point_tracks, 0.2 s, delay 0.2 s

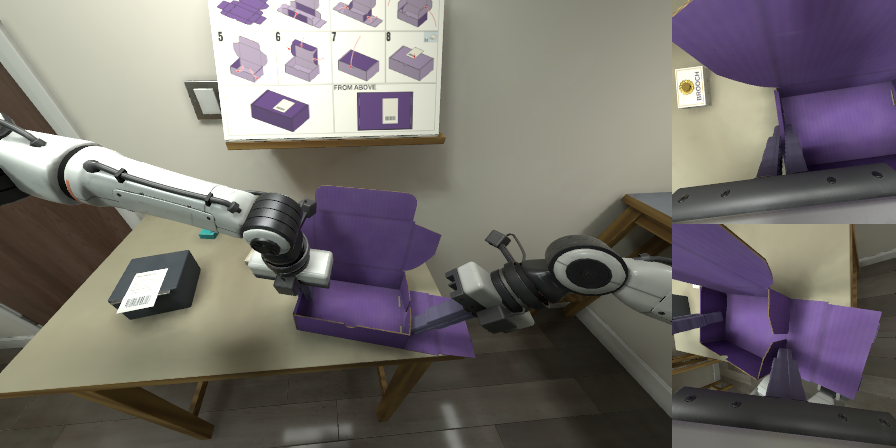R 156 194 431, -57 56 60, 81 53 26, 0. L -65 150 487, 4 58 81, 98 11 -13, 6. Base. Camera 459, 0 -76 -65
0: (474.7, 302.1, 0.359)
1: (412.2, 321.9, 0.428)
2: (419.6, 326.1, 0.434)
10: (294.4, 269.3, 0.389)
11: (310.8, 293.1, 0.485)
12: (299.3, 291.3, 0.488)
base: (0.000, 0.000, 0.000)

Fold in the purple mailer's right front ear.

0: (439.1, 308.1, 0.363)
1: (383.0, 326.3, 0.433)
2: (390.7, 330.5, 0.439)
10: (294.3, 269.4, 0.389)
11: (309.4, 293.1, 0.485)
12: (300.6, 291.6, 0.488)
